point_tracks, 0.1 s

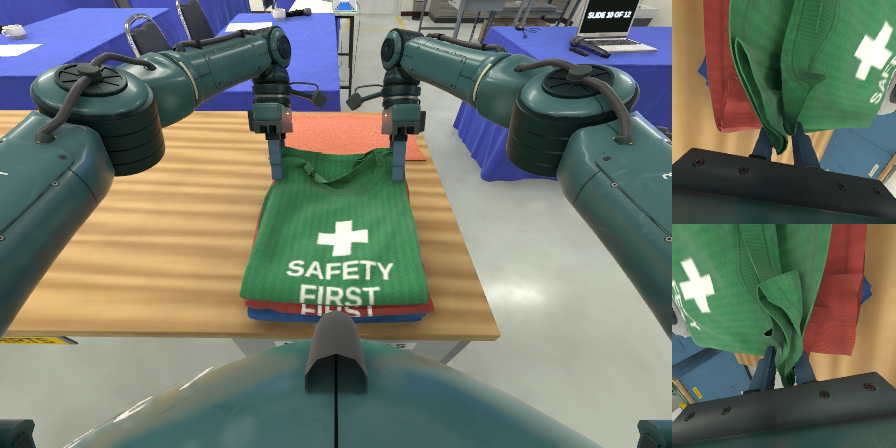R 118 -100 534, 1 94 33, 0 -33 95, 22. L -112 -103 533, 1 94 33, -2 33 -94, 23. Base. Head 0 48. Camera 1224, 0 -67 -74
0: (398.8, 106.4, 0.495)
1: (397.2, 173.9, 0.514)
2: (392.6, 170.7, 0.554)
10: (272.6, 104.8, 0.493)
11: (275.8, 172.7, 0.513)
12: (280.5, 169.4, 0.553)
base: (0.000, 0.000, 0.000)
head: (0.000, 0.839)

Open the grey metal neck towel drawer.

0: (398.2, 105.8, 0.497)
1: (397.1, 173.4, 0.513)
2: (391.7, 169.7, 0.560)
10: (272.9, 104.2, 0.494)
11: (275.5, 172.1, 0.511)
12: (280.9, 168.3, 0.558)
